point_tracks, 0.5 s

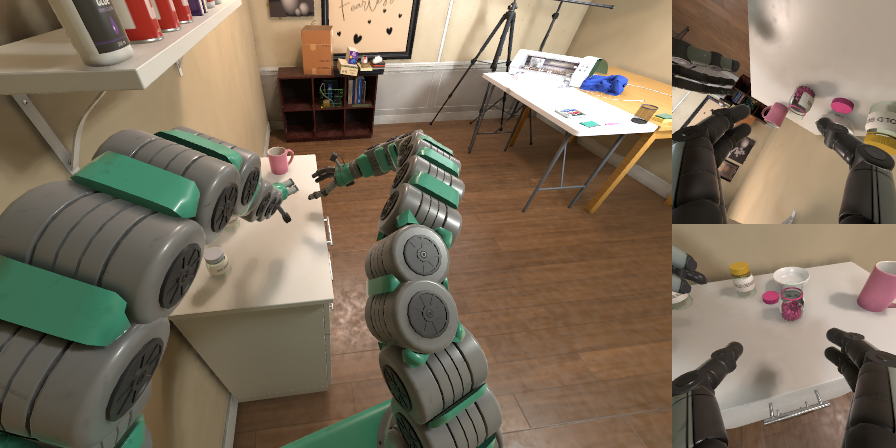R -73 -131 972, -87 30 40, 10 -69 72, 92, tips 0 -55 146, 12 54 147, -12 54 147. L -177 -86 863, -2 -11 99, -84 54 5, 74, tips 0 46 146, 12 -45 146, -12 -45 146. Camera 677, 0 -73 -68
0: (344.3, 172.9, 0.925)
1: (311.4, 195.5, 0.932)
2: (316.3, 176.4, 1.013)
3: (0.000, -0.055, 0.146)
4: (0.012, 0.054, 0.147)
5: (-0.012, 0.054, 0.147)
10: (269.5, 195.7, 0.744)
11: (265.4, 203.5, 0.865)
12: (290.6, 186.9, 0.861)
13: (0.000, 0.046, 0.146)
14: (0.012, -0.045, 0.146)
15: (-0.012, -0.045, 0.146)

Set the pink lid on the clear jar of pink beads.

0: (329.6, 175.8, 0.978)
1: (298.3, 197.1, 0.970)
2: (300.7, 178.7, 1.051)
3: (0.000, -0.055, 0.145)
4: (0.012, 0.054, 0.146)
5: (-0.012, 0.054, 0.146)
10: (248.6, 183.9, 0.814)
11: (243.9, 197.7, 0.929)
12: (271.5, 190.1, 0.937)
